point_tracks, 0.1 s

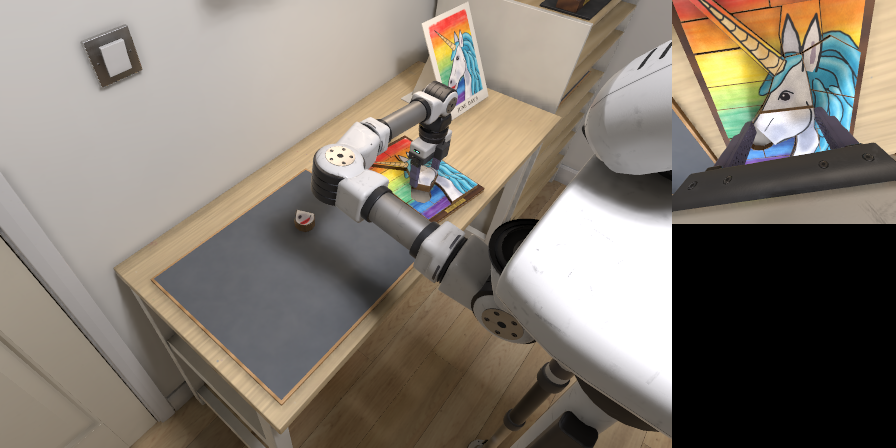R 232 -132 1188, 0 67 74, 70 -53 48, 82. Base. Camera 842, 0 -67 -74
0: (431.0, 135.4, 1.099)
1: (411.7, 182.1, 1.164)
2: (435.5, 163.4, 1.213)
base: (0.000, 0.000, 0.000)

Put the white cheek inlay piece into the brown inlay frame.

0: (430.5, 137.2, 1.102)
1: (412.6, 182.7, 1.170)
2: (434.1, 165.6, 1.214)
